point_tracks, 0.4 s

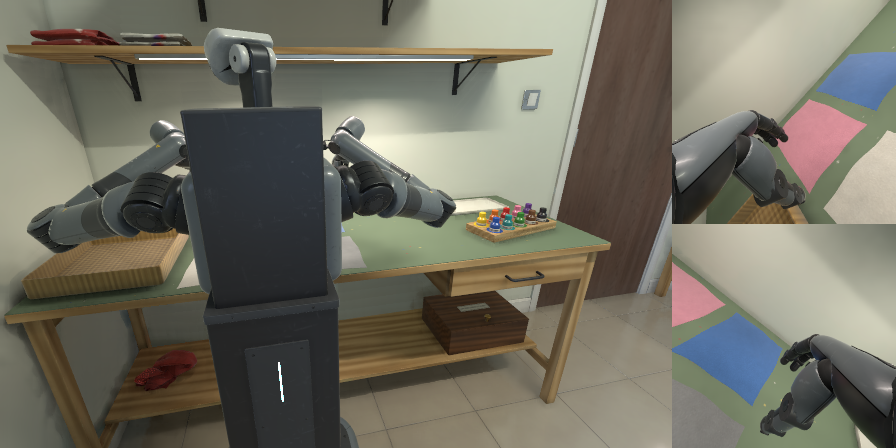R 13 -144 1195, 2 94 35, -20 -34 92, 79, tips 17 -1 124, 28 93 125, 6 95 125, -17 94 121. L -452 -107 1108, 2 93 35, -7 36 -93, 72, tips 17 -5 124, 28 -90 125, 6 -95 125, -17 -94 121. Base. Camera 489, -2 -93 -36
0: (338.0, 149.4, 1.152)
1: (341.5, 186.5, 1.149)
2: (335.9, 180.1, 1.240)
3: (0.017, -0.001, 0.124)
4: (0.028, 0.093, 0.125)
5: (0.006, 0.095, 0.125)
6: (-0.017, 0.094, 0.121)
10: (193.5, 154.8, 1.065)
11: (193.3, 194.8, 1.065)
12: (205.8, 187.5, 1.151)
13: (0.017, -0.005, 0.124)
14: (0.028, -0.090, 0.125)
15: (0.006, -0.095, 0.125)
16: (-0.017, -0.094, 0.121)
base: (0.000, 0.000, 0.000)

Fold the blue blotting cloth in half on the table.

0: (336.8, 156.6, 1.173)
1: (339.4, 191.7, 1.186)
2: (335.6, 187.4, 1.245)
3: (0.017, 0.016, 0.124)
4: (0.026, 0.075, 0.125)
5: (0.006, 0.075, 0.125)
6: (-0.015, 0.074, 0.121)
10: (216.5, 161.0, 1.098)
11: (218.3, 198.3, 1.113)
12: (225.0, 193.5, 1.168)
13: (0.017, -0.021, 0.124)
14: (0.026, -0.075, 0.125)
15: (0.006, -0.076, 0.125)
16: (-0.015, -0.074, 0.121)
